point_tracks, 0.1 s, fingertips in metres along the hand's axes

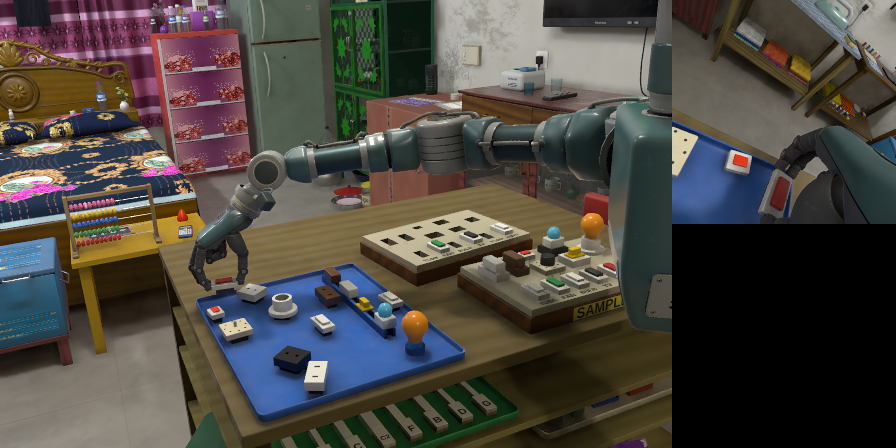R -210 104 1157, 6 94 34, -98 12 -18, 44, tips 16 17 124, 24 75 125, 6 75 125, -10 40 59, -21 40 54. Base. Camera 528, -6 -94 -33
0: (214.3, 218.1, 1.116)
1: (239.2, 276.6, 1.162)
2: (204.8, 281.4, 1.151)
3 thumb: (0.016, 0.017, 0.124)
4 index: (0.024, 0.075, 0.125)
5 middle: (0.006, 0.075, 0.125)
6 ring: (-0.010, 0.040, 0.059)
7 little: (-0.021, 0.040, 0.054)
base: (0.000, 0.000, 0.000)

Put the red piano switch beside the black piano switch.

0: (241.7, 202.7, 1.126)
1: (261.4, 262.7, 1.167)
2: (235.3, 264.9, 1.164)
3 thumb: (0.017, 0.034, 0.121)
4 index: (0.023, 0.065, 0.124)
5 middle: (0.006, 0.067, 0.123)
6 ring: (-0.010, 0.041, 0.058)
7 little: (-0.021, 0.040, 0.053)
